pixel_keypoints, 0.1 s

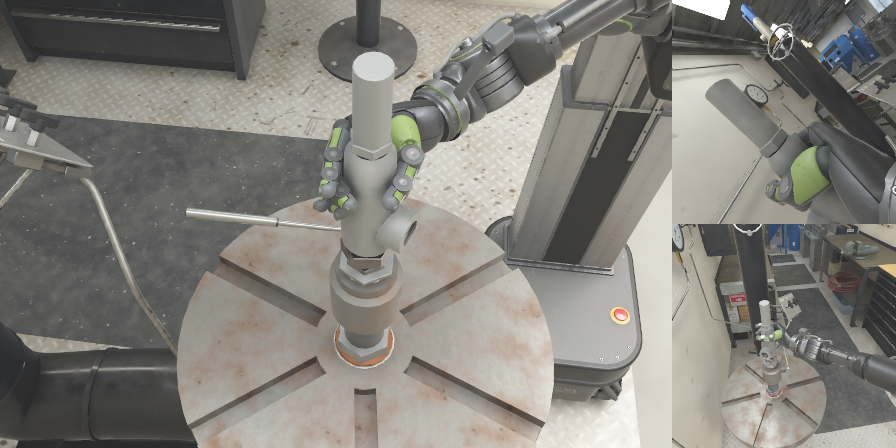R 21 -28 613, -15 82 -55, -99 -12 10, 31, tips 16 22 113, 25 79 114, 6 59 114, -11 67 111, -28 89 95. Camera 868, -2 -56 -83

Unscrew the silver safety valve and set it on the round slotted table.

R539312500538455501509451498t505539483i499480498m499489495r500494498l499497501
